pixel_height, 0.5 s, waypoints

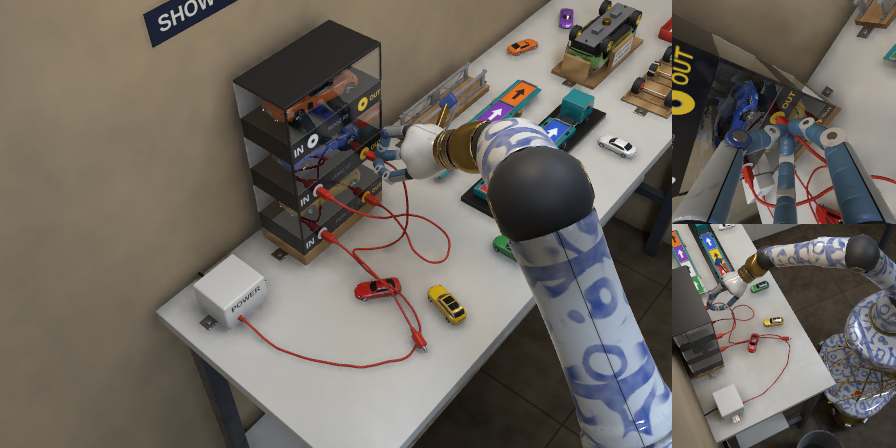R 34 788 885, -62 54 57, 40 84 -36, 4, tips 0 -4 144, 10 7 147, -9 10 147. Base. Camera 955, -4 73 68, 100 6 0

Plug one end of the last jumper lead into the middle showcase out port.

R374152166501499501496t500501500i491493495m508491495 B500500500
